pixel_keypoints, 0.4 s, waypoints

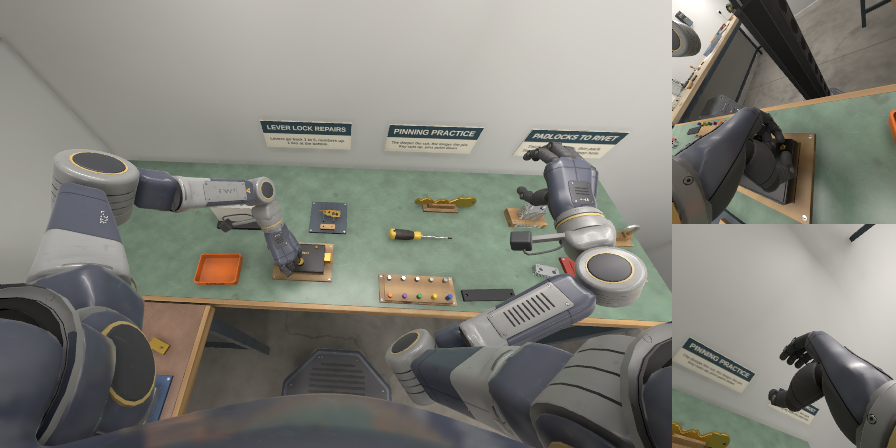R 382 -99 515, 9 -31 95, 7 -95 -31, 50, tips 15 14 124, 21 79 126, 4 79 125, -12 80 122, -28 82 109. L -150 119 756, 0 52 85, -50 -74 45, 6, tips 18 -32 106, 18 -62 108, 7 -44 74, -10 -40 66, -21 -39 60. Base. Head 3 58. Camera 739, 0 -53 -85

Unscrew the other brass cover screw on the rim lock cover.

R736439500684450500694397501t500500500i500500500m500500500l500500499 L441533497450557495447565500t500495500i500505500m500500500r500501500l500500500 B500500500
